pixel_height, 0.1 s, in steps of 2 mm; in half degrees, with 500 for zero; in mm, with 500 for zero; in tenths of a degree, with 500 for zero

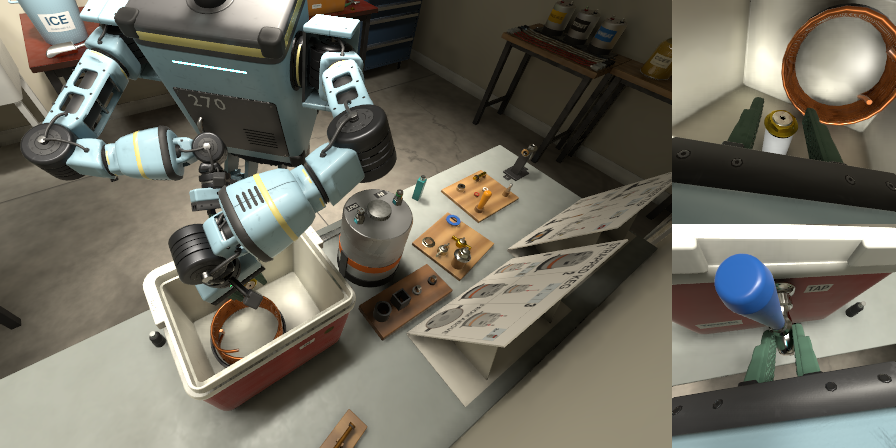R -225 626 473, 17 69 -70, -80 -33 -51, 20. L -142 616 343, 20 94 27, -78 32 -54, 45. Base. Camera 1542, 4 76 65, 100 -6 0

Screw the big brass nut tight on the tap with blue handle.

R224238458490501515480 L248286463511499484475 B500500500
